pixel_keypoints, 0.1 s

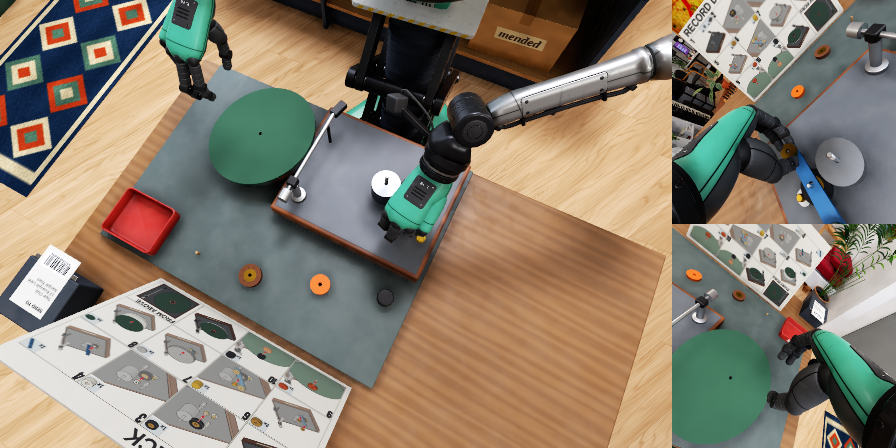R -203 -248 657, 6 29 95, -47 85 -23, 48, tips 15 15 125, 24 79 126, 7 79 125, -10 40 66, -21 39 59. L 109 -7 674, 6 31 95, 62 -76 21, 15, tips 18 -30 125, 24 -61 126, 5 -59 125, -10 -43 56, -22 -41 51. Base. Camera 1588, -6 -30 -95

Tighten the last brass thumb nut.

R349197501391256501368306500t500500500i500500500m500501500r500500499l500500500 L567453500563486497556498502t495471488i498516494m500510495r500500500l500500500 B500500500
